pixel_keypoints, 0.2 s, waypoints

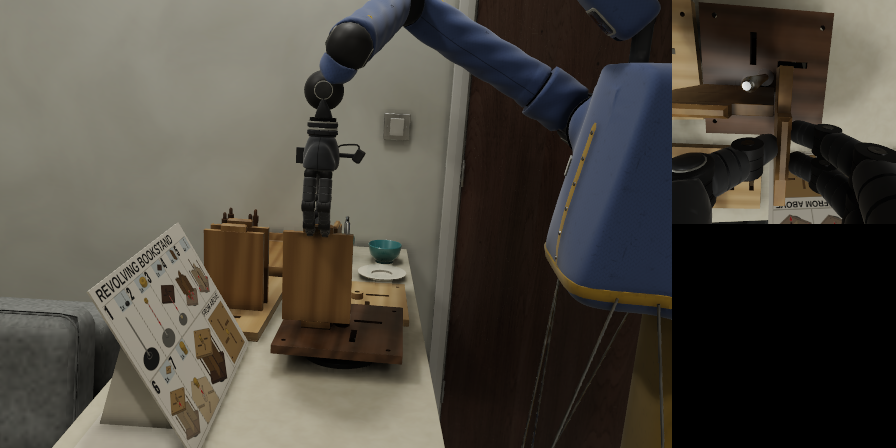R -35 1 1247, -5 98 19, -11 18 -98, 6, tips 0 -15 176, 15 13 178, -15 13 178. Base. Camera 581, 4 -97 -24

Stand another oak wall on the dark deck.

R484414500483501498481504503t500526487i500479490m500481491 B500500500
